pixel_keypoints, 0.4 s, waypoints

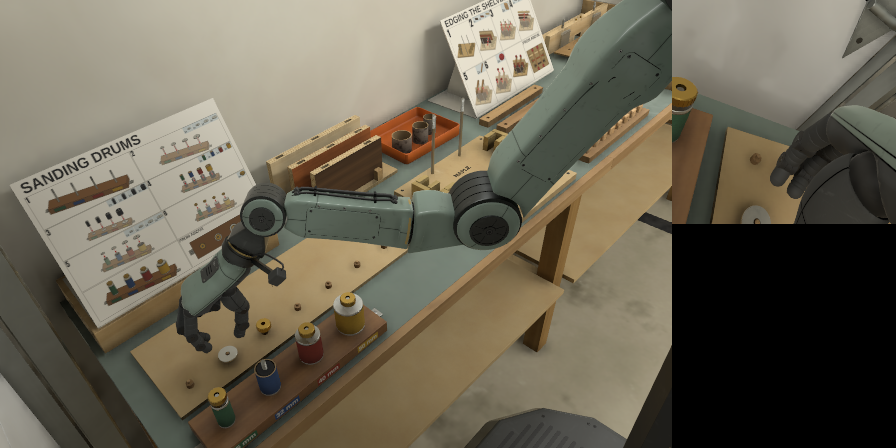R -204 197 961, 8 78 63, -95 25 -19, 41, tips 20 26 149, 31 86 150, 8 86 150, -13 48 78. Base. Camera 815, -9 -77 -63

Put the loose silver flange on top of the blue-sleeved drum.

R374606517406667516371683515t500500500i500500500m500500500r500500502 B500500500
